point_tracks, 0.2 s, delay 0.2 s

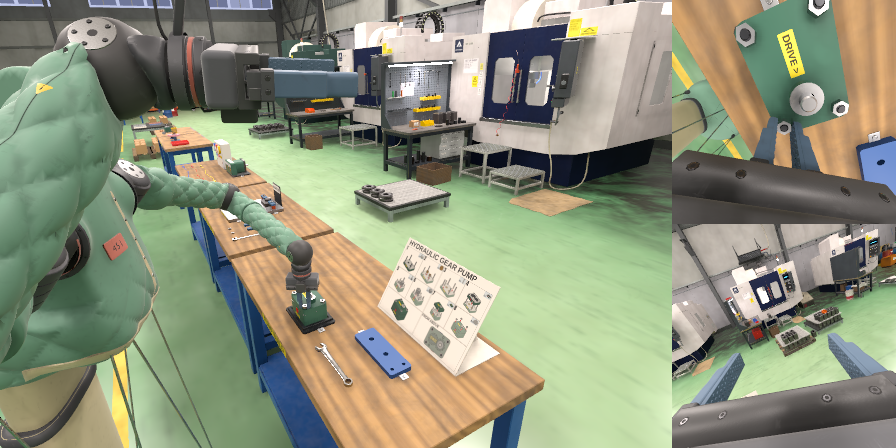R -4 -152 387, 98 -5 18, 18 47 -86, 110. L -112 289 1360, 5 92 39, 99 0 -11, 18. Base. Camera 881, -5 -92 -38
0: (209.6, 72.3, 0.366)
1: (321.9, 67.8, 0.444)
2: (344.2, 84.6, 0.331)
10: (301.1, 274.3, 1.313)
11: (309.0, 303.4, 1.358)
12: (298.6, 303.2, 1.362)
base: (0.000, 0.000, 0.000)

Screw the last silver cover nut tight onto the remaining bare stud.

0: (209.5, 72.1, 0.366)
1: (321.8, 67.7, 0.444)
2: (344.1, 84.4, 0.331)
10: (301.3, 274.3, 1.314)
11: (307.2, 305.0, 1.349)
12: (300.9, 301.5, 1.371)
